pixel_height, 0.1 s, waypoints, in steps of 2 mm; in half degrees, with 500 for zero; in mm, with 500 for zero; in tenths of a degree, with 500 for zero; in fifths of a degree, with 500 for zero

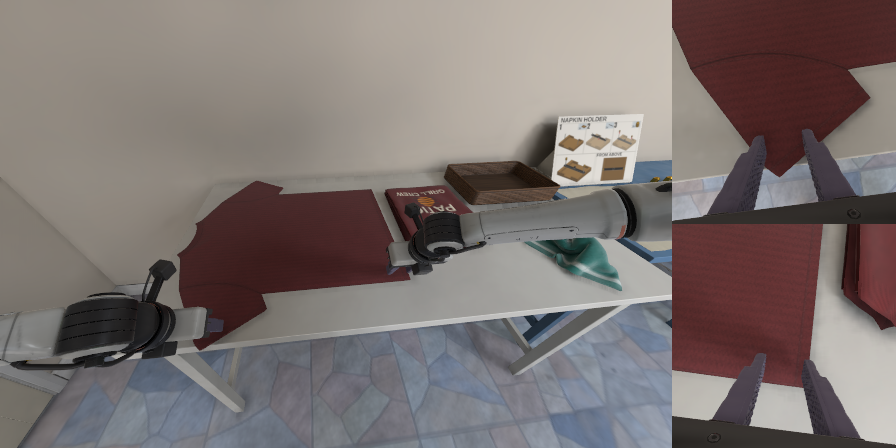R 177 499 400, -4 91 42, 99 0 11, 44. L -292 499 236, -4 91 42, 99 0 10, 44. Base. Head -8 40. Camera 1335, 0 64 77, 100 0 0

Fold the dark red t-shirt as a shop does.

R398269415499500500500 L205328415499500500500 B500500500 E500501
